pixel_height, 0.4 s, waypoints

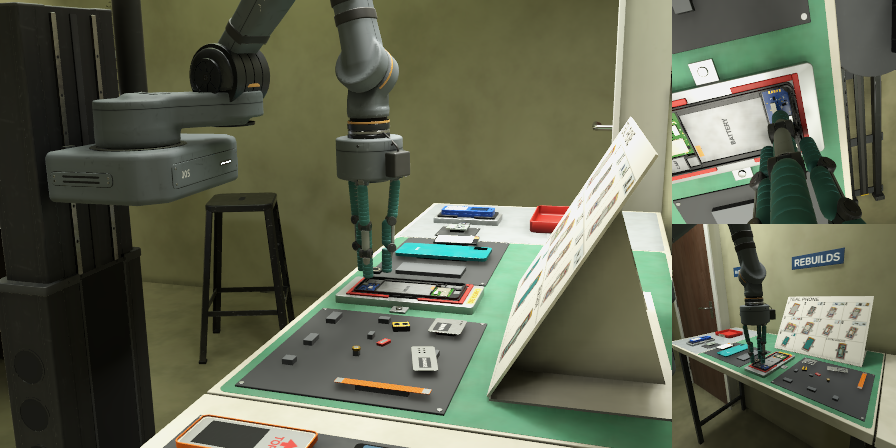R 48 315 1115, 1 100 -1, -98 1 -18, 29. Base. Camera 358, -1 22 98, 100 3 0

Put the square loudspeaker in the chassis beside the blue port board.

R372268035501500501497 B500500500
